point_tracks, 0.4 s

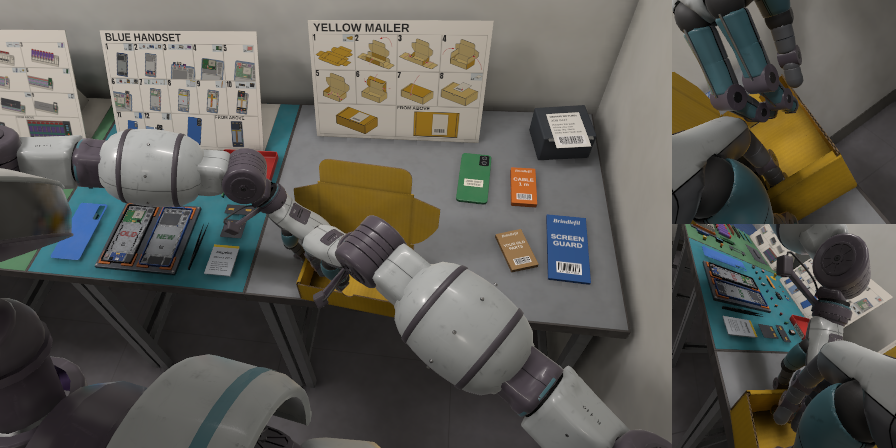R -8 99 1026, 11 54 83, -58 -64 50, 26, tips 21 36 153, 30 80 154, 5 84 156. L -52 77 1151, 7 60 80, -97 -16 20, 4, tips 21 -46 151, 30 -70 153, 6 -72 153. Base. Camera 986, -10 -60 -79
0: (322.7, 242.3, 0.926)
1: (337.8, 282.5, 1.014)
2: (324.0, 266.1, 1.037)
3: (0.021, 0.036, 0.153)
4: (0.030, 0.080, 0.154)
5: (0.005, 0.084, 0.156)
10: (305.0, 225.6, 1.056)
11: (305.8, 257.6, 1.154)
12: (316.5, 259.5, 1.149)
13: (0.021, -0.046, 0.151)
14: (0.030, -0.070, 0.153)
15: (0.006, -0.072, 0.153)
base: (0.000, 0.000, 0.000)

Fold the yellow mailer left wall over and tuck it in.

0: (343.9, 243.4, 0.919)
1: (362.0, 277.8, 1.013)
2: (343.7, 266.3, 1.031)
5: (0.006, 0.080, 0.154)
10: (304.7, 228.1, 1.061)
11: (306.5, 259.5, 1.159)
12: (315.3, 261.2, 1.155)
13: (0.023, -0.059, 0.147)
14: (0.030, -0.062, 0.150)
15: (0.006, -0.068, 0.152)
